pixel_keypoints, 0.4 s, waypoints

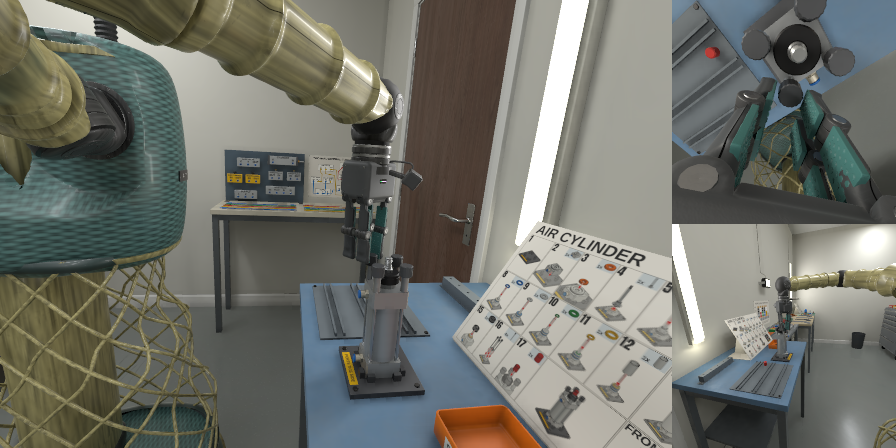R 48 41 532, -6 97 22, -68 12 -72, 26. Base. Camera 376, 6 -97 -22

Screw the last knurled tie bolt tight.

R530430475522530488526542464 B500500500
